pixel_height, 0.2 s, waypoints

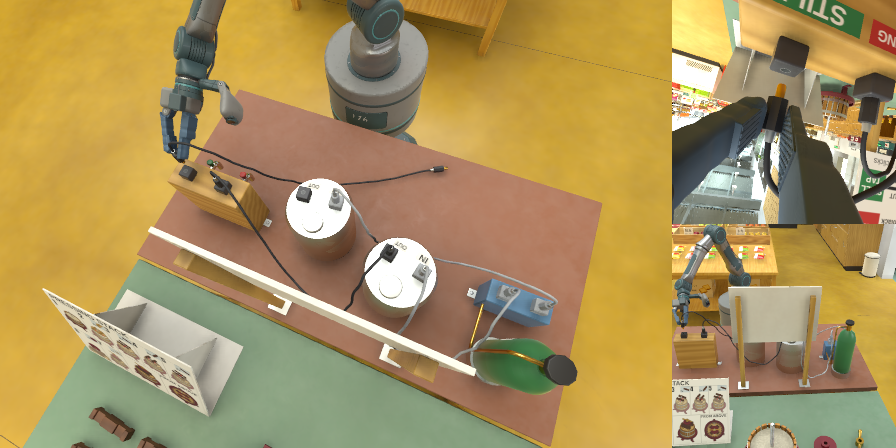R -446 698 444, -24 47 -85, 96 -2 -29, 18. Base. Camera 980, -8 94 33, 100 9 0

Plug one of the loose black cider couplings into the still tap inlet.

R180153281500500500482
